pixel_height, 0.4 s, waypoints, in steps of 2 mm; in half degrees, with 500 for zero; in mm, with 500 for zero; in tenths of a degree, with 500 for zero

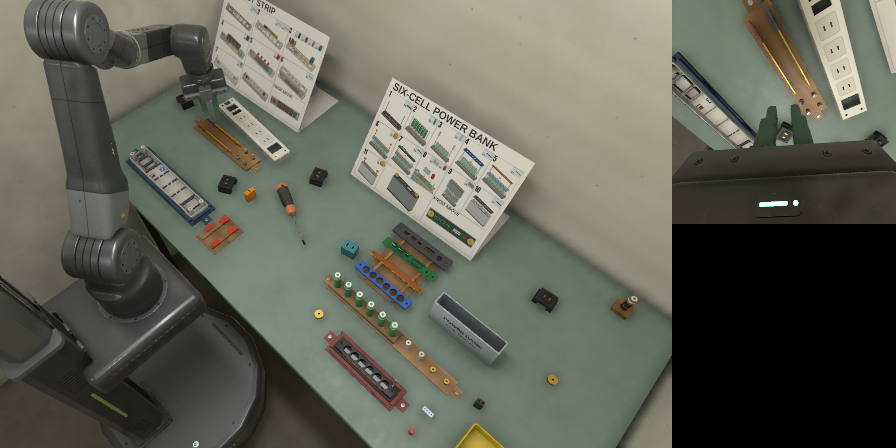R -336 965 992, 0 100 -1, 95 0 31, 17. Base. Camera 1944, 1 84 54, 100 -1 0

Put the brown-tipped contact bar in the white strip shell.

R210127438500444501500
